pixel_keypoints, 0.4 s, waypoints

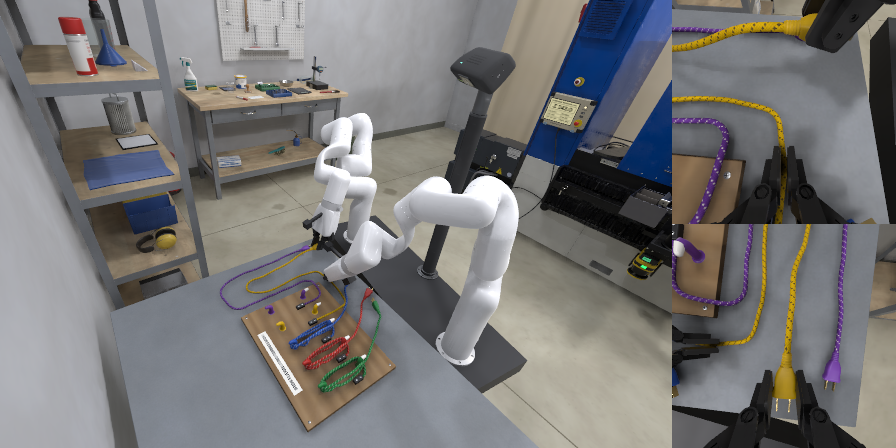R -68 71 1252, -32 89 33, -68 -45 57, 23. L -21 189 1190, -47 36 81, 75 -33 58, 6. Camera 858, 8 -82 -56

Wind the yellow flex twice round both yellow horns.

R485450456475496460472492450 L509563500495573497492576503
